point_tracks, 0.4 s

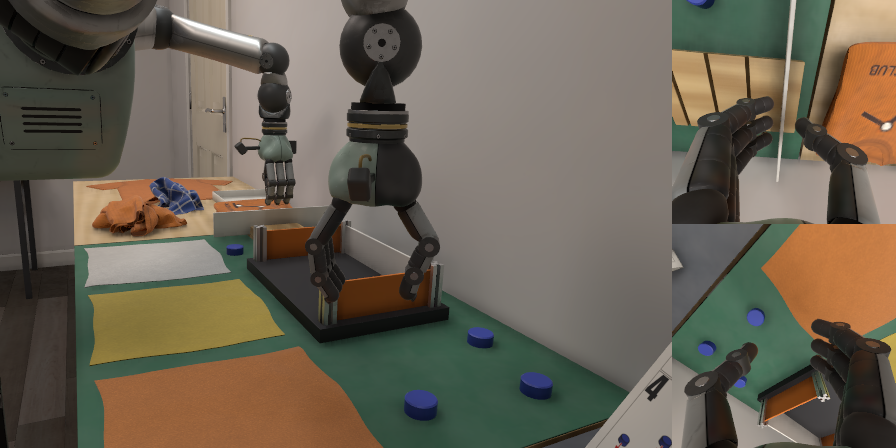R 37 60 548, -2 97 24, -99 -6 15, 59, tips 0 -39 145, 23 38 147, 0 38 147, -23 38 147. L -148 -67 1259, -3 97 23, -45 -22 87, 24, tips 0 22 145, 23 -20 147, 0 -20 147, -23 -20 147. Base. Camera 330, 4 -97 -23
0: (374.7, 165.9, 0.519)
1: (408.2, 283.5, 0.542)
2: (332.7, 277.8, 0.553)
3: (0.000, -0.039, 0.145)
4: (0.023, 0.038, 0.147)
5: (0.000, 0.038, 0.147)
6: (-0.023, 0.038, 0.147)
10: (273.5, 144.6, 1.231)
11: (270.3, 193.5, 1.278)
12: (276.6, 196.6, 1.240)
13: (0.000, 0.022, 0.145)
14: (0.023, -0.020, 0.147)
15: (0.000, -0.020, 0.147)
16: (-0.023, -0.020, 0.147)
base: (0.000, 0.000, 0.000)

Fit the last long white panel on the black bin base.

0: (375.4, 166.3, 0.519)
1: (408.8, 283.9, 0.542)
2: (333.2, 278.2, 0.553)
5: (0.000, 0.037, 0.147)
10: (273.7, 163.1, 1.241)
11: (270.2, 210.8, 1.289)
12: (276.6, 214.6, 1.250)
14: (0.023, -0.019, 0.147)
15: (0.000, -0.019, 0.147)
